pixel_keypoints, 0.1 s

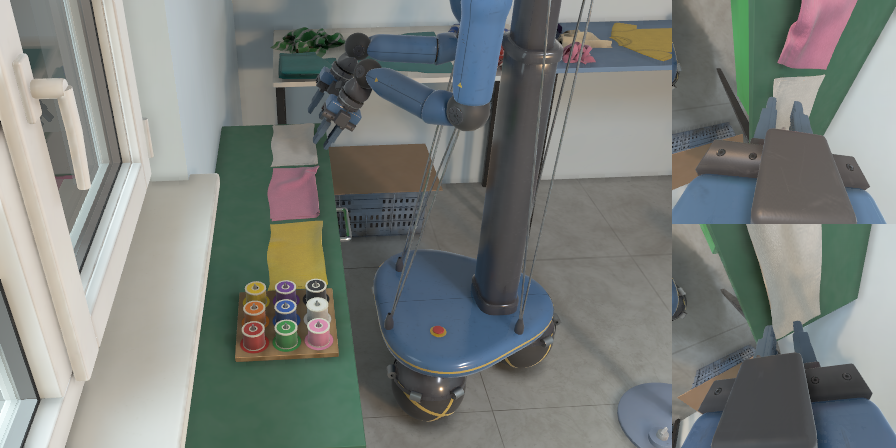R -56 -327 2068, -52 73 44, -85 -40 -34, 27. L -38 -223 1918, -54 72 44, -84 -42 -34, 23. Base. Camera 1682, 0 -83 -55

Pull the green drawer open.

R491277490482336492464325492 L504320487475369489492380489 B500500500
